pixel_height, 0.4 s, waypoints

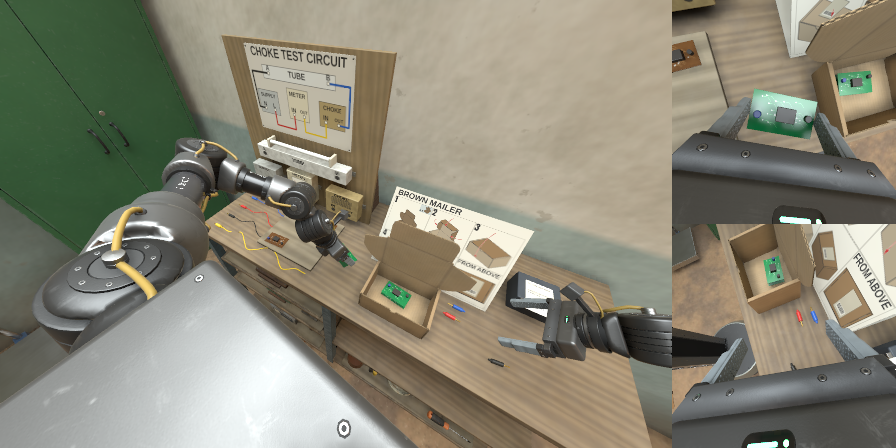R 425 553 205, -49 77 41, 65 0 76, 110. L 24 610 453, 40 88 25, 54 0 -84, 89. Base. Camera 751, 0 72 69, 100 0 0

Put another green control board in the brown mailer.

R511320198 L391272141500485500491 B500500500
